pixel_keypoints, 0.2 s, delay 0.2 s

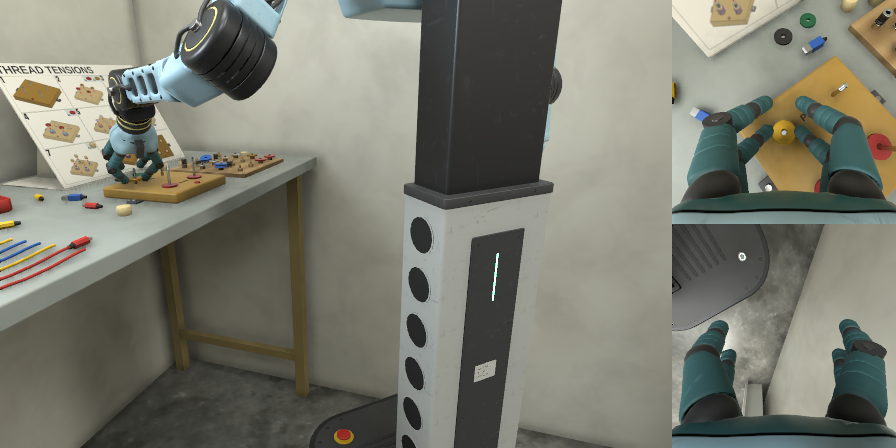R 363 190 1155, -7 86 50, 1 -50 87, 112, tips 19 -66 131, 19 66 131, -19 66 131, -19 -66 131. L -425 -112 952, -35 56 75, 83 -18 53, 22, tips 19 19 131, 19 -19 131, -19 -20 131, -19 20 131. Base. Camera 1076, -1 -95 -31

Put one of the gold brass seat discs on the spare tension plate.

R652552500648636500634586500t500500500i500500500m500500500r500500500 L299356500312416504284420496t500507500i500493500m500496499r500504500 B500500500
